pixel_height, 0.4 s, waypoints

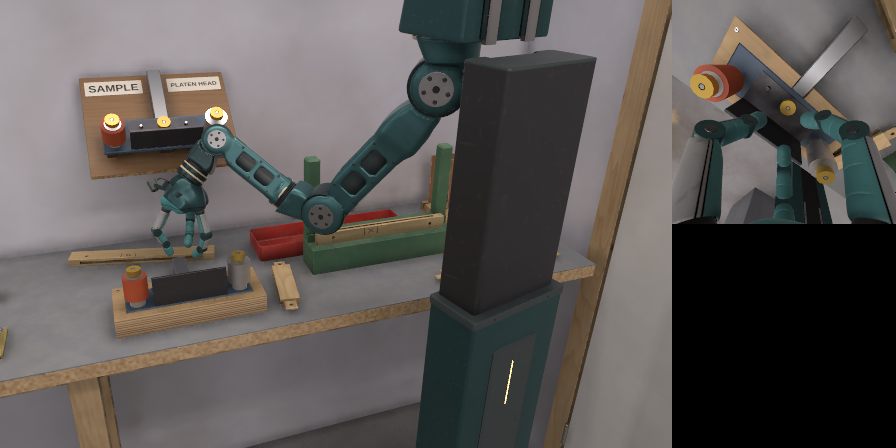R -313 594 1142, -7 100 -6, 85 9 51, 46, tips 0 -32 152, 27 16 152, -27 15 152. Base. Camera 745, 1 42 91, 100 -2 0

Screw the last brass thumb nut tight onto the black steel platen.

R196229193507513546537t500482500i516509500m484509500 B500500500
